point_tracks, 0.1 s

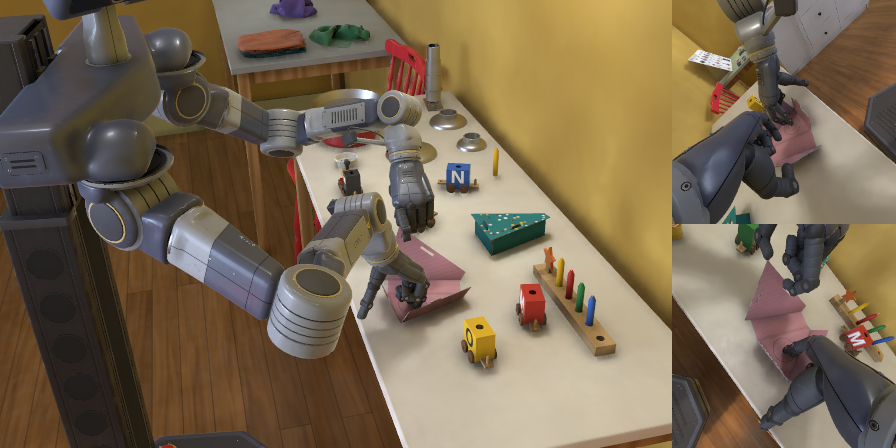R 95 147 1419, -14 89 44, 82 -14 55, 96, tips 15 -12 123, 24 103 125, 6 105 125, -10 40 66, -21 39 60. L 127 20 1513, 6 87 49, -8 -48 87, 23, tips 17 -21 105, 16 -75 108, 6 -43 74, -10 -40 66, -22 -39 60. Base. Camera 876, -6 -86 -50
0: (400.4, 246.4, 1.366)
1: (362.2, 311.8, 1.387)
2: (413.5, 299.0, 1.451)
3: (0.015, -0.012, 0.123)
4: (0.024, 0.103, 0.125)
5: (0.006, 0.105, 0.125)
6: (-0.010, 0.040, 0.066)
7: (-0.021, 0.039, 0.060)
10: (400.9, 176.6, 1.454)
11: (400.3, 227.9, 1.532)
12: (403.9, 239.1, 1.494)
13: (0.017, -0.021, 0.105)
14: (0.016, -0.075, 0.108)
15: (0.006, -0.043, 0.074)
16: (-0.010, -0.040, 0.066)
17: (-0.022, -0.039, 0.060)
base: (0.000, 0.000, 0.000)

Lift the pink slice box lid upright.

0: (401.4, 248.3, 1.369)
1: (362.2, 313.2, 1.388)
2: (413.2, 301.4, 1.453)
4: (0.024, 0.106, 0.125)
5: (0.007, 0.113, 0.125)
10: (401.0, 180.6, 1.433)
11: (400.4, 230.9, 1.514)
12: (403.9, 243.1, 1.477)
13: (0.018, -0.021, 0.105)
14: (0.016, -0.074, 0.108)
15: (0.006, -0.043, 0.075)
